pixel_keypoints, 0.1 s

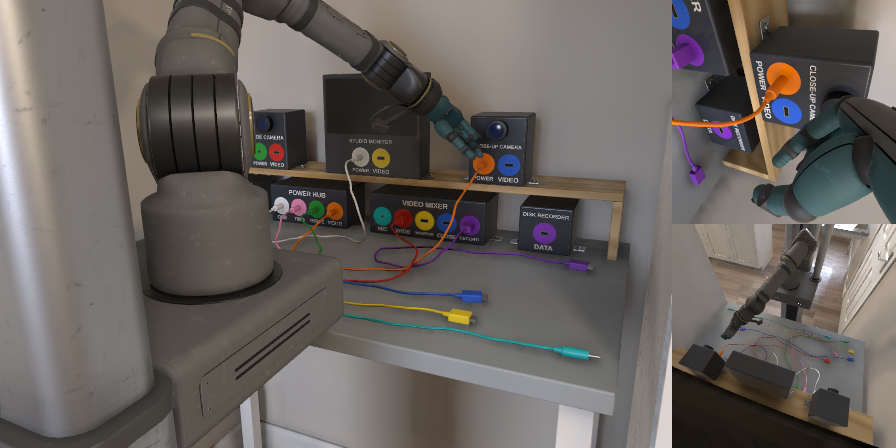R 237 -122 974, 57 80 -19, 56 -21 80, 10, tips 13 24 104, 12 56 105, 6 37 62. Base. Camera 363, -3 -96 -28

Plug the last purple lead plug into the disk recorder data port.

R593314501632394499639391503t500500500i500499500m500500499 B499495500
